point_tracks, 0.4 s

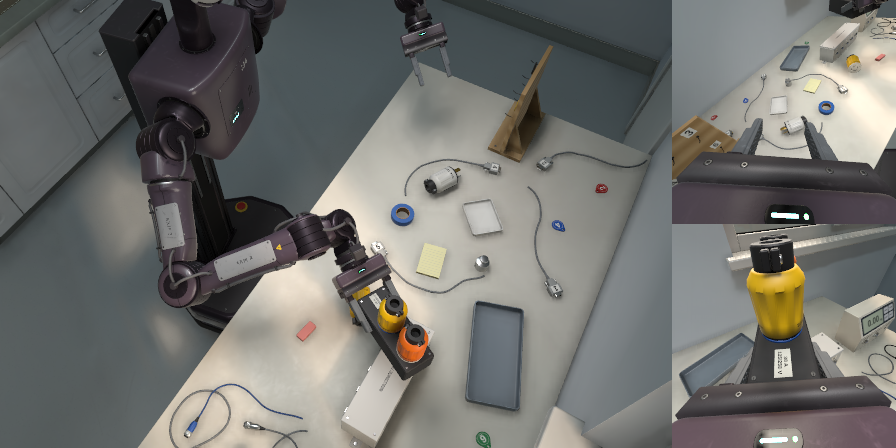R 98 193 1219, 47 88 -6, -86 44 -28, 71. L 251 -373 1495, 30 95 7, -94 29 16, 60. Base. Camera 1363, 0 -52 -85
0: (354.9, 264.9, 1.226)
1: (400.4, 305.8, 1.231)
2: (363.8, 327.0, 1.206)
10: (420.0, 29.7, 1.487)
11: (418.6, 80.9, 1.501)
12: (449.2, 70.5, 1.488)
base: (0.000, 0.000, 0.000)

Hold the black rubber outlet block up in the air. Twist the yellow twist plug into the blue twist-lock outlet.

0: (354.5, 263.3, 1.226)
1: (398.4, 305.3, 1.228)
2: (365.7, 324.1, 1.205)
10: (419.8, 29.5, 1.488)
11: (418.4, 80.7, 1.502)
12: (449.1, 70.3, 1.489)
base: (0.069, 0.080, 0.030)
